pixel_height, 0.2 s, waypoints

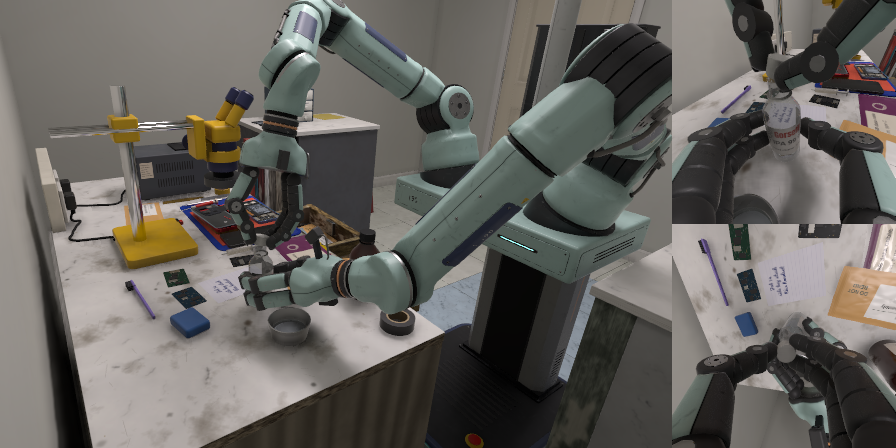R -118 317 685, -16 96 -23, 88 24 41, 12, tips 0 -18 176, 15 16 178, -15 16 178. L -113 402 679, -78 34 53, 56 0 83, 36, tips 0 29 176, 15 -29 178, -15 -29 178. Camera 459, 2 39 92, 100 -5 0

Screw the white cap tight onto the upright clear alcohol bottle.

R258235140503500498488t500517493i500486495m500485494 L263277056500500500486t500471488i500522493m500523492
